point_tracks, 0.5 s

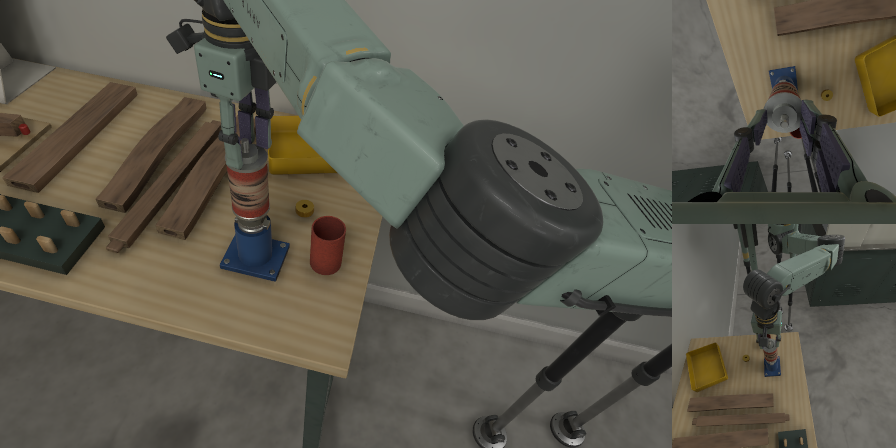R -122 -107 593, -8 67 74, 38 -67 64, 43. Base. Camera 625, 8 -67 -74
0: (235.9, 57.6, 0.504)
1: (231.4, 156.1, 0.572)
2: (255.5, 130.1, 0.613)
base: (0.000, 0.000, 0.000)

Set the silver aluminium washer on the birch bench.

0: (236.0, 57.5, 0.504)
1: (239.6, 147.1, 0.586)
2: (248.1, 137.9, 0.600)
